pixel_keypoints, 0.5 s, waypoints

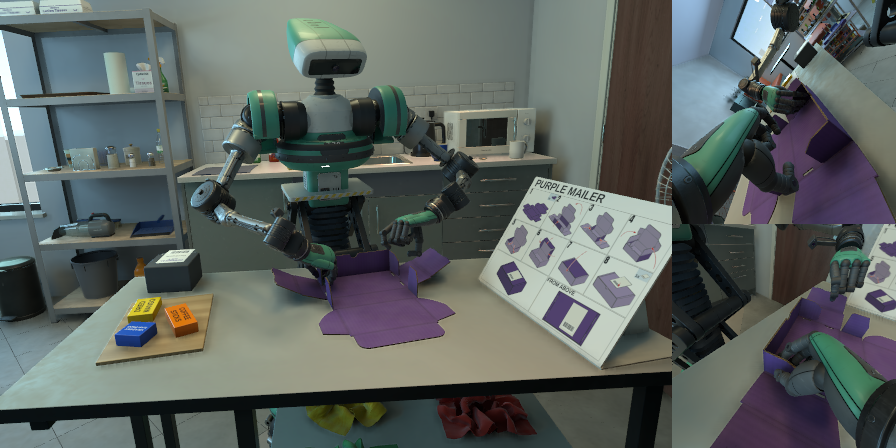R -46 136 1171, -6 73 68, 94 -19 28, 0, tips 19 45 122, 26 57 125, 4 56 124, -11 54 121, -28 56 109. L 165 81 1162, -29 96 -7, 93 29 22, 30, tips 16 -16 107, 16 -78 107, 7 -43 74, -10 -40 66, -21 -39 60. Base. Camera 456, -5 -97 -25

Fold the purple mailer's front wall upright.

R483530502478578502485576502t496526486i493481491m500495498r500496498l500500500 L582480510575548502559537505t501500500i500500500m500500500r500500499l500500499 B500500500
